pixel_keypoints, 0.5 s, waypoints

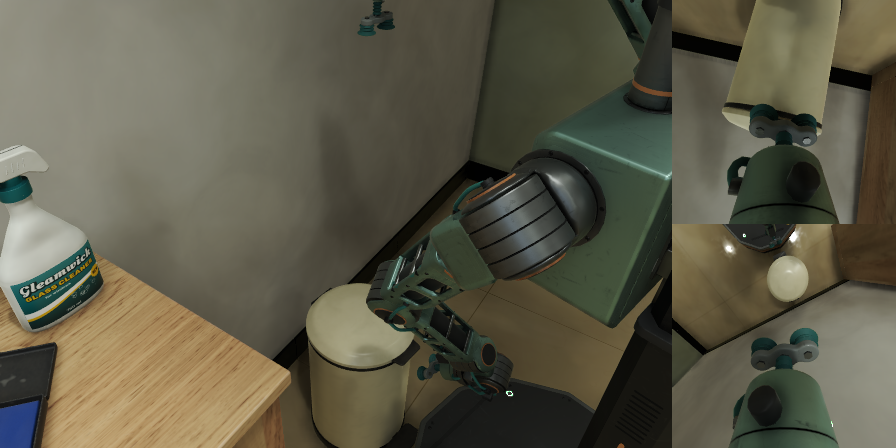R 72 -346 975, 1 79 61, -75 41 -52, 40. L 217 337 1292, -58 15 80, -67 47 -58, 40. Camera 1473, -1 -79 -61

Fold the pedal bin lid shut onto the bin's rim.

R542119500 L635705477587713479602690479
